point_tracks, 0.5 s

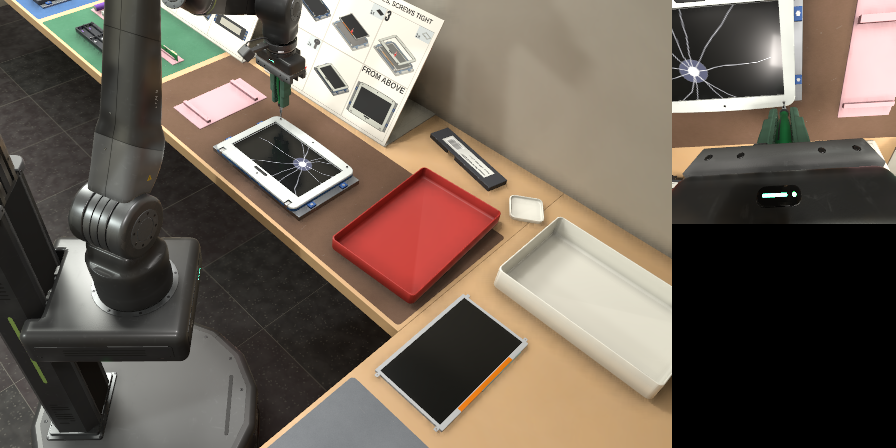R -125 -282 1392, -6 69 72, -71 -54 46, 17. Base. Camera 900, 5 -69 -72
0: (279.5, 50.0, 1.306)
1: (285.0, 101.3, 1.384)
2: (274.1, 94.0, 1.401)
base: (0.000, 0.000, 0.000)

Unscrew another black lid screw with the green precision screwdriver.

0: (279.1, 49.7, 1.305)
1: (276.8, 100.5, 1.382)
2: (281.5, 93.9, 1.401)
